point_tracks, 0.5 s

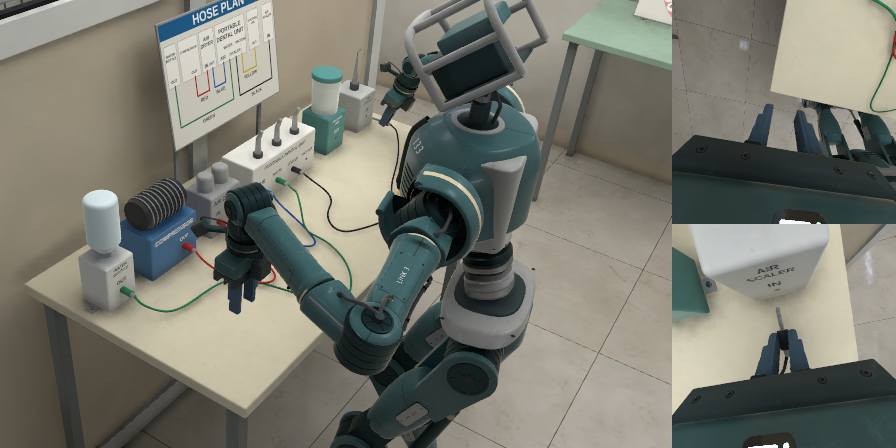R 144 -303 2406, -36 63 69, 53 -46 71, 14. L -165 134 1444, -11 79 60, 53 -46 71, 31. Base. Camera 1977, 8 -81 -57
0: (401.6, 88.9, 2.324)
1: (381.5, 121.5, 2.394)
2: (387.1, 117.2, 2.418)
10: (244.6, 246.1, 1.372)
11: (250.0, 291.7, 1.462)
12: (232.4, 306.8, 1.426)
base: (0.000, 0.000, 0.000)

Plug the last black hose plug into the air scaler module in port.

0: (397.1, 88.2, 2.337)
1: (378.1, 119.5, 2.412)
2: (381.5, 117.0, 2.426)
